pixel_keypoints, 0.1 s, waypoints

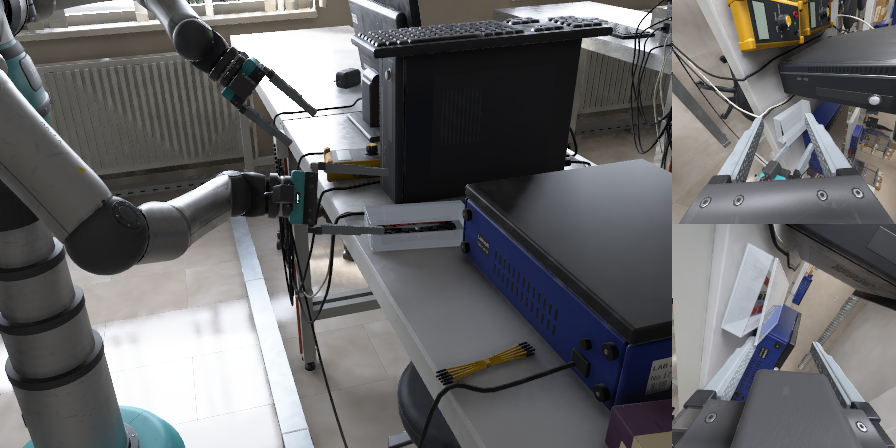R 66 -36 967, 99 5 12, 6 -99 -9, 80. L -68 -177 1099, 77 61 21, 64 -69 -33, 60. Camera 1327, -4 -89 -46

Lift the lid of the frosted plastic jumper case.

R465435498539488498543397498 L408287500475326500448376500
